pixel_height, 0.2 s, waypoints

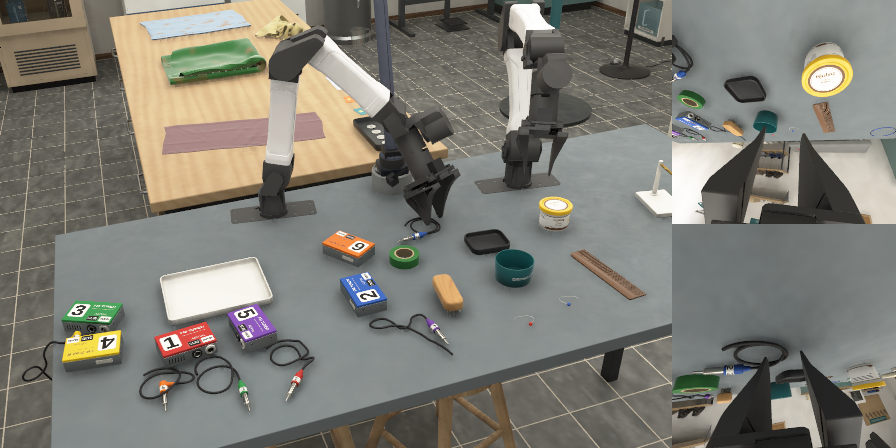R 183 815 1383, 42 80 -43, 72 -1 69, 41. L 394 688 1346, -12 84 -53, 98 0 -22, 45. Camera 831, -2 51 86, 100 4 0

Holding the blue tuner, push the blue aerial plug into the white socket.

R430211030500500499534 L523176130501514500500
